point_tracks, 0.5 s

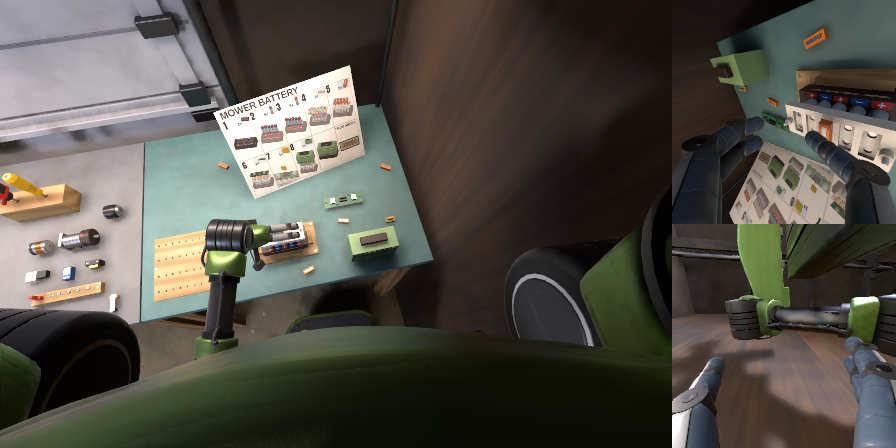R 229 248 459, 3 -25 -97, 9 97 -24, 126, tips 0 -75 146, 12 74 147, -12 74 147. L -135 24 843, 61 -6 79, -77 15 61, 45, tips 0 32 145, 12 -30 147, -12 -30 146. Base. Head -7 68. Camera 1794, 0 -37 -93
0: (454.1, 370.4, 0.576)
1: (476.9, 336.6, 0.477)
2: (497.9, 443.2, 0.442)
3: (0.000, -0.075, 0.146)
4: (0.012, 0.074, 0.147)
5: (-0.012, 0.074, 0.147)
10: (249.8, 235.8, 0.748)
11: (278.2, 233.4, 0.863)
12: (294.1, 230.3, 0.823)
13: (0.000, 0.032, 0.145)
14: (0.012, -0.030, 0.147)
15: (-0.012, -0.030, 0.146)
base: (0.000, 0.000, 0.000)
head: (-0.120, 1.191)

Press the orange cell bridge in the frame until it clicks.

0: (454.1, 370.4, 0.576)
1: (476.9, 336.6, 0.477)
2: (497.9, 443.1, 0.442)
10: (249.8, 223.4, 0.731)
11: (273.7, 228.2, 0.850)
12: (287.7, 241.1, 0.816)
14: (0.012, -0.031, 0.147)
15: (-0.012, -0.031, 0.146)
head: (-0.121, 1.189)
